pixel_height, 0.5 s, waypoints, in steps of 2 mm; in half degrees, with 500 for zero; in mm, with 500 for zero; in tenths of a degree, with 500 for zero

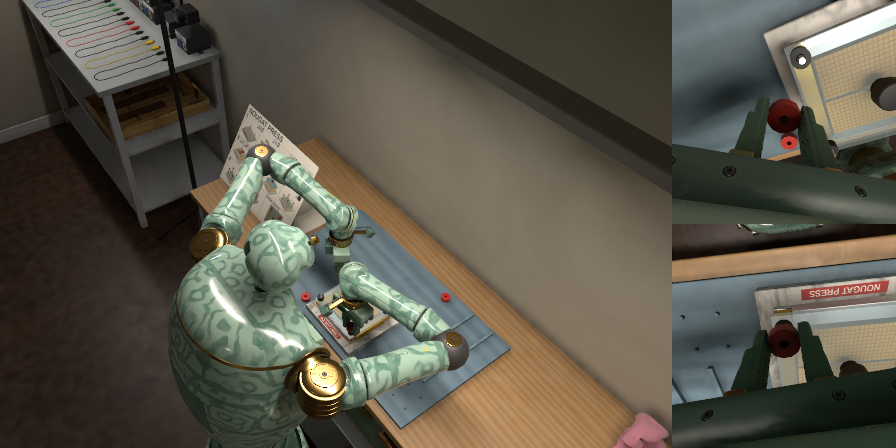R 75 1394 973, 0 100 1, -69 -1 72, 28. L 44 1375 1170, 0 100 0, 4 0 -100, 29. Base. Camera 2354, 2 71 70, 100 -2 0

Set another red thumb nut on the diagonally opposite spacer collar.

R350327479500500500490 L354270485499419499489 B500500500
